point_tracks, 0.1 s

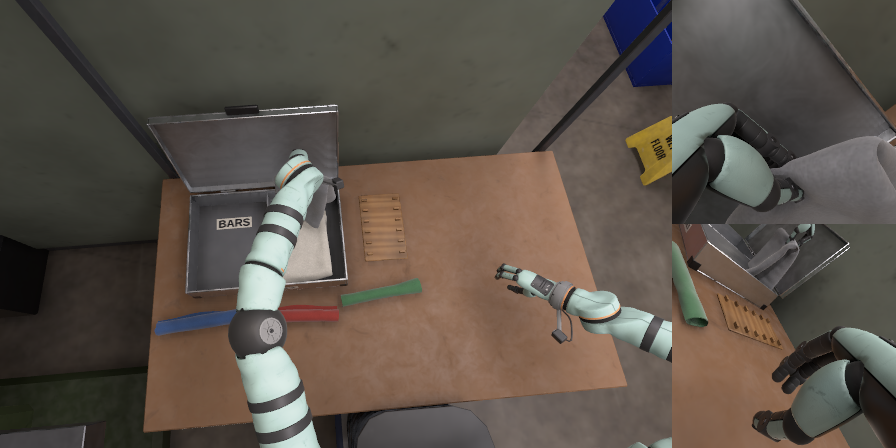R 414 141 940, -26 11 96, -71 -70 -11, 28, tips 13 19 104, 18 60 105, 3 59 105. L -79 -119 930, -1 33 95, 22 92 -32, 2, tips 6 -27 105, 18 -39 104, 4 -44 107. Base. Camera 1891, 0 -35 -94
0: (542.8, 282.3, 0.825)
1: (511.1, 287.5, 0.943)
2: (498.0, 273.9, 0.938)
3: (0.013, 0.019, 0.104)
4: (0.018, 0.060, 0.105)
5: (0.003, 0.059, 0.105)
10: (298.1, 148.5, 0.817)
11: (303.0, 177.8, 0.927)
12: (301.2, 169.7, 0.934)
13: (0.006, -0.027, 0.105)
14: (0.018, -0.039, 0.104)
15: (0.004, -0.044, 0.107)
base: (0.000, 0.000, 0.000)

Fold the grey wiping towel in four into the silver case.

0: (542.8, 282.4, 0.825)
1: (511.1, 287.5, 0.943)
2: (498.0, 274.0, 0.938)
3: (0.012, 0.018, 0.104)
10: (298.3, 148.0, 0.818)
11: (303.1, 176.4, 0.929)
12: (301.5, 169.1, 0.935)
13: (0.017, -0.064, 0.086)
14: (0.015, -0.019, 0.093)
15: (0.005, -0.030, 0.099)
